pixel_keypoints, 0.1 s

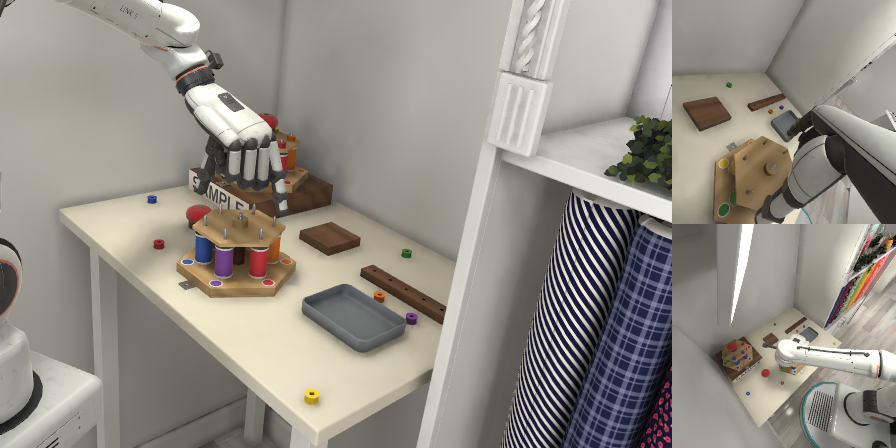R -164 -49 1142, -9 91 39, 90 24 -35, 99, tips 21 -16 175, 21 148 176, 9 61 107, -14 58 94, -30 55 85. Camera 587, 12 -91 -41

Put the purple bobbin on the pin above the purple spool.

R407355500377445499434467501t500502500i500498501m500501499r500500499l501500500
